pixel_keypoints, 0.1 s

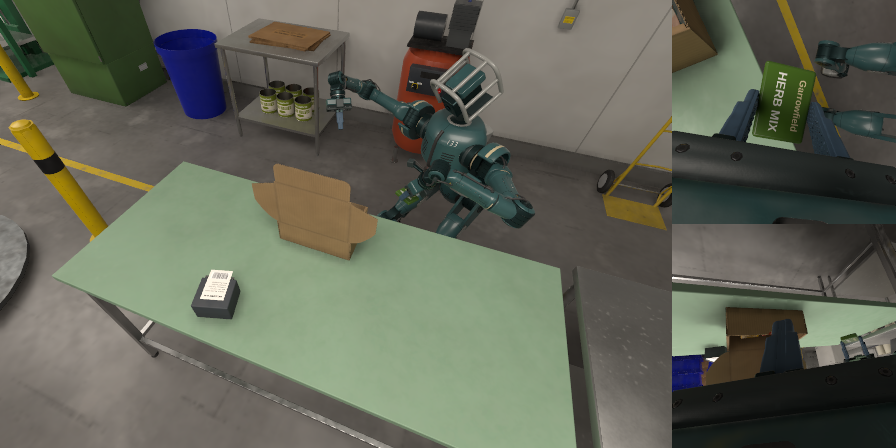R 21 -442 1510, 9 99 13, 99 -11 12, 0. L 283 -115 1296, -29 30 91, 83 -40 39, 54. Base. Camera 1857, 2 -68 -74

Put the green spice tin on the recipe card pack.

R501313500500354500507354501 L587436500577451498565459502 B518465533
